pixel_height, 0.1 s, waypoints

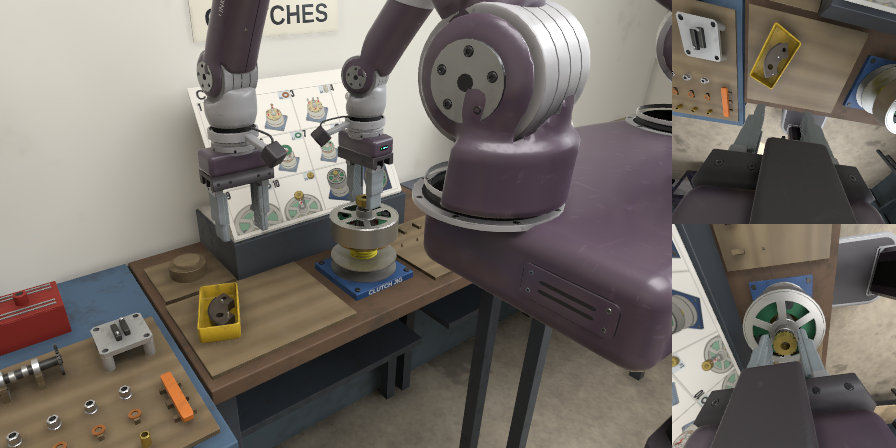R 49 369 851, 1 100 0, 63 -1 -77, 38. L -145 337 676, 0 100 -1, 82 1 58, 52. Base. Camera 532, 0 44 90, 100 1 0

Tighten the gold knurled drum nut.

R363197162500425500500 L241225195 B500500500
